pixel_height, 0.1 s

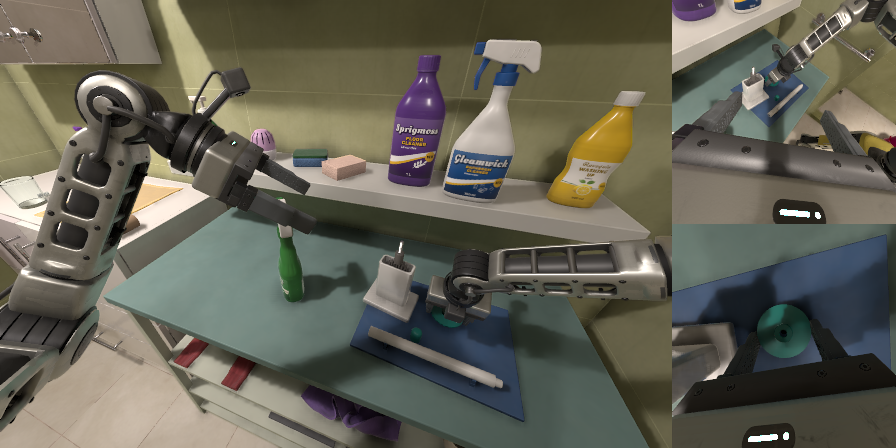R 263 489 363, 15 94 30, 91 -1 -42, 70. L -47 157 296, 82 57 9, 15 -6 -99, 110. Base. Camera 514, 0 55 84, 100 0 0

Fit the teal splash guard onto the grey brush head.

R449299070497494499490 L301201358 B500500500
